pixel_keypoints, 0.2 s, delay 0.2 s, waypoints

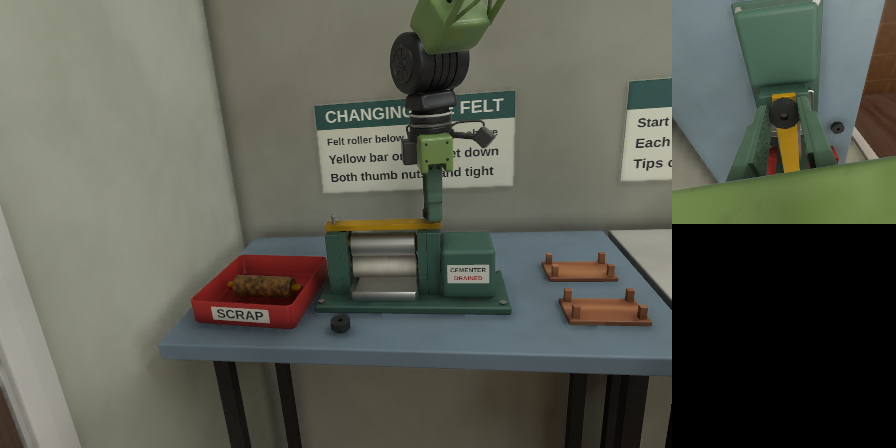R 158 -11 805, 9 94 33, -4 34 -94, 30. Base. Camera 411, -9 -94 -33

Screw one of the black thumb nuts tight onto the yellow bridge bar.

R592379501599484486590493517 B500500500
